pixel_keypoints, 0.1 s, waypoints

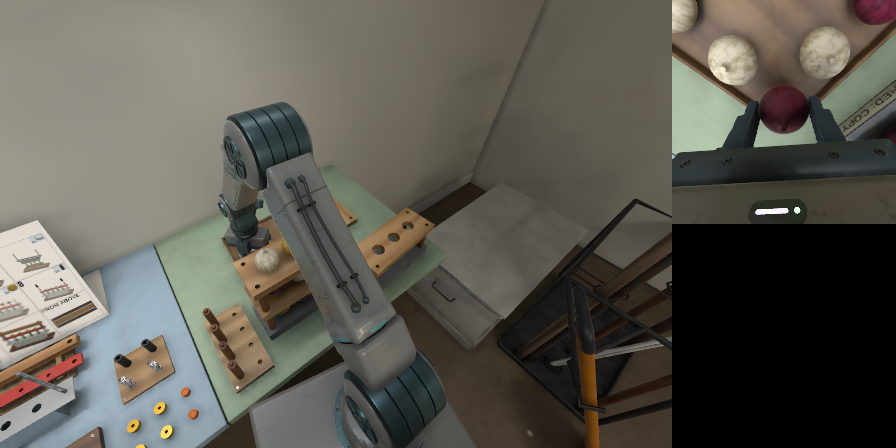R -242 101 861, -1 68 73, 99 11 -9, 52. Base. Camera 771, 0 -68 -73

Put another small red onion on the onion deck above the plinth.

R417484478415525480436529481 B500500499
